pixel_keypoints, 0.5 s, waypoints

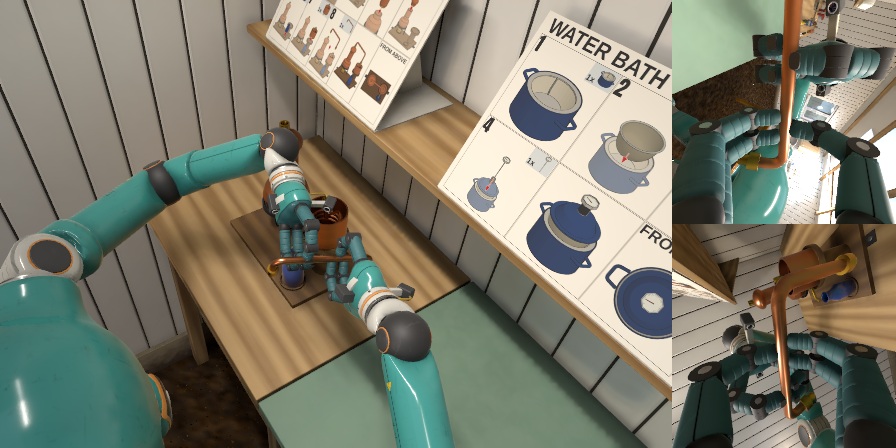R 1 54 913, -38 -42 83, -18 91 37, 6, tips 0 -13 129, 12 10 130, -12 10 130. L -47 67 876, 23 87 -43, 36 -49 -80, 6, tips 0 13 128, 12 -10 130, -12 -10 130. Base. Camera 966, 5 -71 -71

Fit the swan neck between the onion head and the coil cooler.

R530602500501539501498555498t500511494i500490495m500491495 L455465500474553494467567506t500508500i500492500m500492500 B500500500
